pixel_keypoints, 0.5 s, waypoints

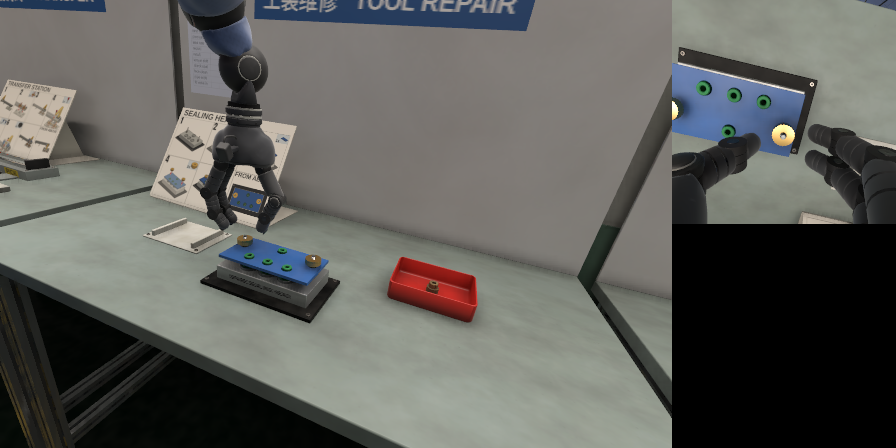R -177 -8 605, -11 92 38, -97 -18 15, 49, tips 0 -37 176, 15 35 178, -15 34 178. Base. Camera 351, 11 -92 -37

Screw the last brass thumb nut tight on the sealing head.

R417334430433442435401434435t500500500i500500500m500500500
